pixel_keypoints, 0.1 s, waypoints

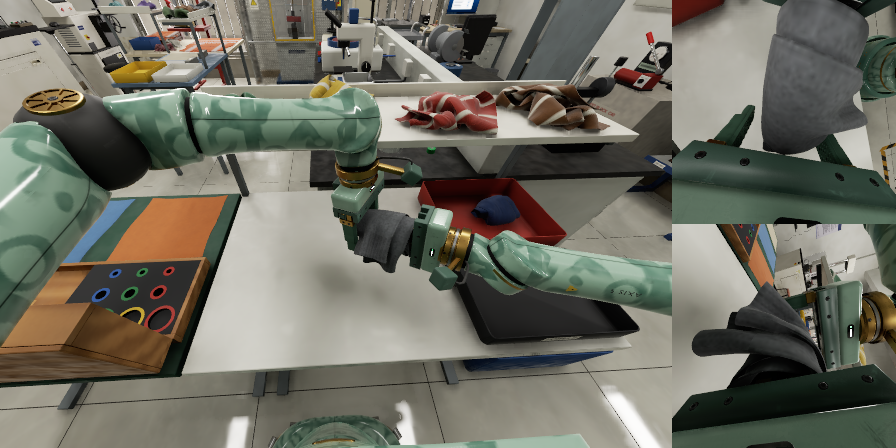R 76 4 424, -85 -25 47, -14 -74 -66, 5. L 55 12 454, 15 73 67, -51 64 -58, 79. Base. Head -3 48. Camera 506, 0 -67 -74

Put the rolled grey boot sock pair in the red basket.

R606529499539508496539496504 L521430500517527511535488490 B500501500 E499500
